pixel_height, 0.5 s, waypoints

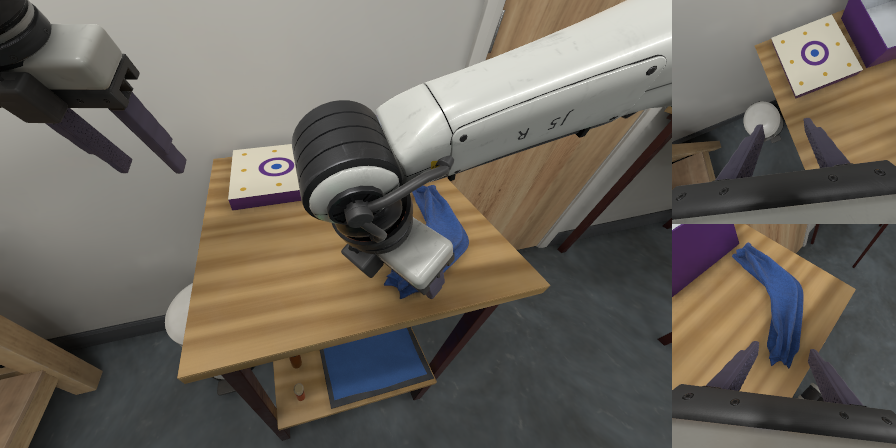R 103 316 236, 38 87 33, 65 0 -76, 83. L -258 191 322, 0 91 42, 100 0 -1, 66. Base. Head 0 44. Camera 366, 0 69 72, 100 0 0

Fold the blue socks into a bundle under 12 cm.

R400280016500500500460 B500500500
